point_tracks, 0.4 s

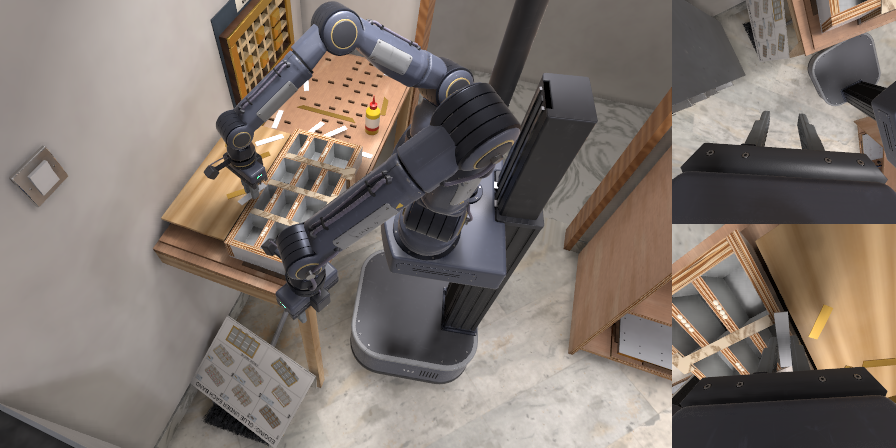R -225 -88 1192, 1 56 83, -73 -56 39, 17. L -49 168 888, 2 56 83, 72 -58 37, 40. Base. Camera 1879, -2 -56 -83
0: (242.4, 159.7, 1.093)
1: (255.3, 193.9, 1.185)
2: (246.2, 186.5, 1.200)
10: (305.7, 280.0, 0.789)
11: (321.2, 297.6, 0.899)
12: (298.8, 317.2, 0.877)
base: (0.000, 0.000, 0.000)

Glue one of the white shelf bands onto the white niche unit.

0: (250.1, 185.6, 1.052)
1: (263.4, 217.0, 1.148)
2: (252.9, 212.5, 1.156)
10: (305.7, 279.8, 0.789)
11: (321.2, 297.5, 0.899)
12: (298.8, 317.1, 0.877)
